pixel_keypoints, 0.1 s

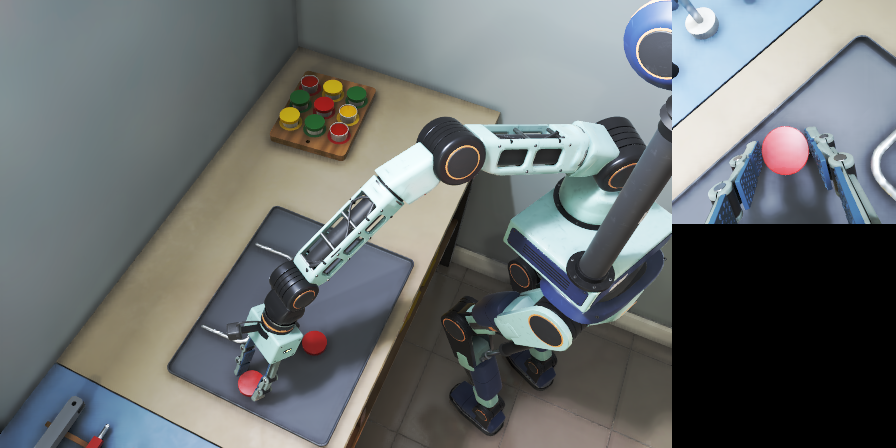R -169 309 1304, -34 72 60, -59 -66 46, 52. Base. Camera 2072, 0 -57 -82

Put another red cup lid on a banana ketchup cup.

R432647487424723489407686487
